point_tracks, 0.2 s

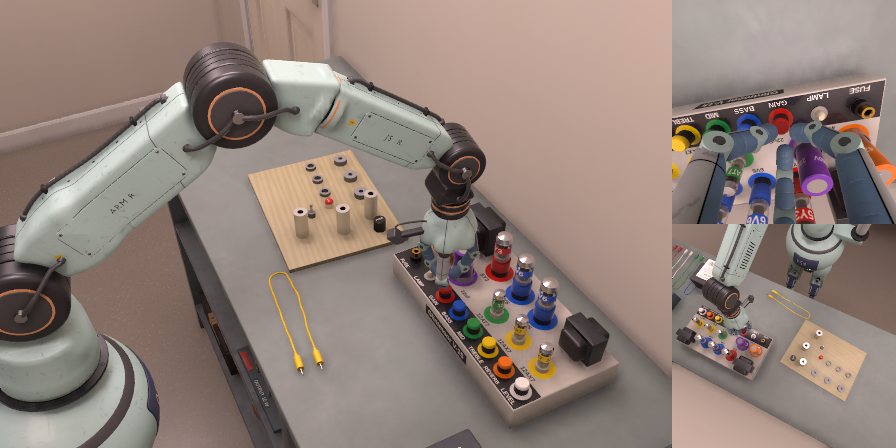R 185 85 1182, 6 73 68, 27 -66 70, 15, tips 0 -16 146, 13 7 146, -12 8 146. Base. Camera 951, -4 -75 -66
0: (448.2, 221.0, 1.101)
1: (442.7, 280.6, 1.170)
2: (446.1, 265.9, 1.194)
3: (0.000, -0.016, 0.146)
4: (0.013, 0.007, 0.146)
5: (-0.012, 0.008, 0.146)
base: (0.000, 0.000, 0.000)

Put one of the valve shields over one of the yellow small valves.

0: (432.4, 199.4, 1.097)
1: (427.1, 265.2, 1.159)
2: (432.9, 240.9, 1.199)
3: (0.000, -0.028, 0.147)
4: (0.024, 0.014, 0.147)
5: (-0.024, 0.014, 0.147)
